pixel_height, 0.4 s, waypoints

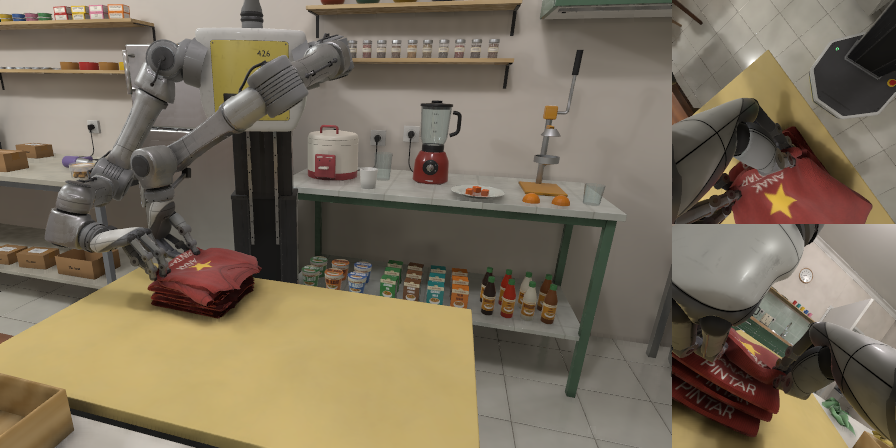R -376 386 835, 64 74 -18, 72 -67 -20, 1, tips 17 39 135, 27 55 136, 9 58 138, -11 51 132. L -351 393 957, 68 71 -19, 68 -70 -19, 1, tips 16 -36 136, 24 -53 135, 7 -54 136, -11 -52 132. Base. Camera 472, 1 31 95, 100 -2 0

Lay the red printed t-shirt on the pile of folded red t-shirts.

R157270085500500500499t504535484i493479490m497486493r500500500 L188253077500500500499t505462483i496519491m498510495r500500500 B500500500
